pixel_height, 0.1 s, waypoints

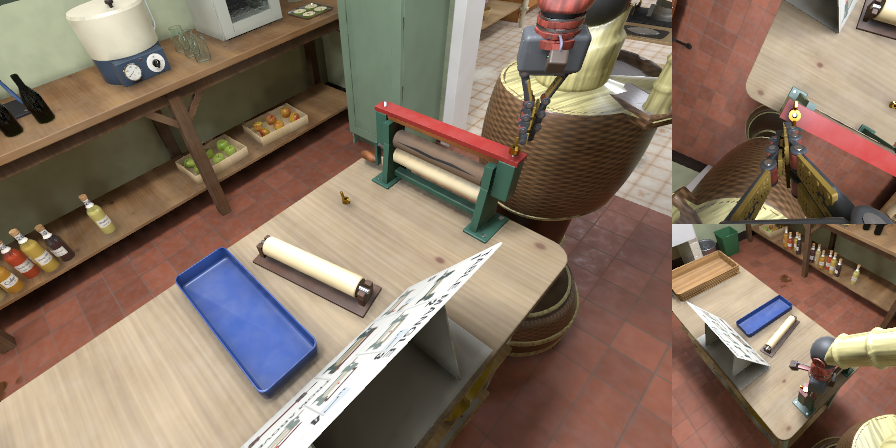R 315 415 607, 1 100 1, -96 0 29, 0. Base. Camera 659, -8 71 70, 99 12 0

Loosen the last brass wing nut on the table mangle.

R527122265500499500540 B500500500
